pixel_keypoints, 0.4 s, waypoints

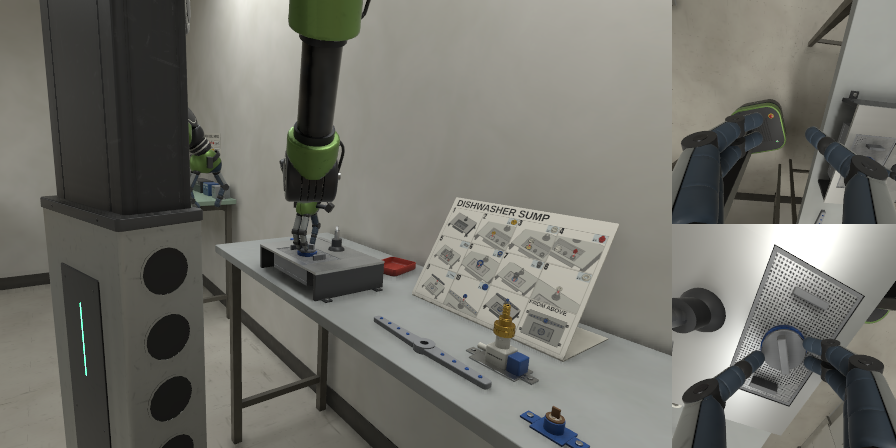R -84 56 1256, -3 98 19, -42 16 -89, 42, tips 0 -30 145, 12 29 147, -12 29 147. L -374 -62 1228, -4 98 19, 81 -8 57, 46, tips 0 32 145, 12 -31 147, -12 -31 146. Base. Camera 413, 4 -98 -19

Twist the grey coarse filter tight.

R472467500475524495467529505t500508500i500492500m500492500 L370404500383466502357468498t500499500i500500500m500500500 B500500500
